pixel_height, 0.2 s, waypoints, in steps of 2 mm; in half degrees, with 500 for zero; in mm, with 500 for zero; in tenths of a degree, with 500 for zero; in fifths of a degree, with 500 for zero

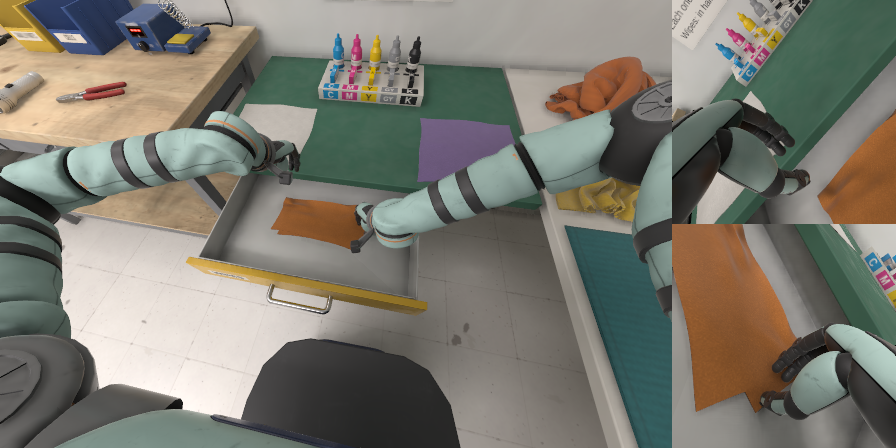R 51 528 289, 0 100 0, -31 0 95, 21, tips 12 22 104, 18 56 105, 3 56 105. L -121 392 361, 2 100 6, -30 6 -95, 27, tips 13 -19 104, 18 -59 105, 3 -59 105. Base. Head 10 46. Camera 1244, -4 87 50, 100 4 0

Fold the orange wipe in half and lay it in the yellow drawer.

R363226358499502500500t500500500i500500500m500500500 L290173426500500500499t500501501i500500500m500500500 B500500500
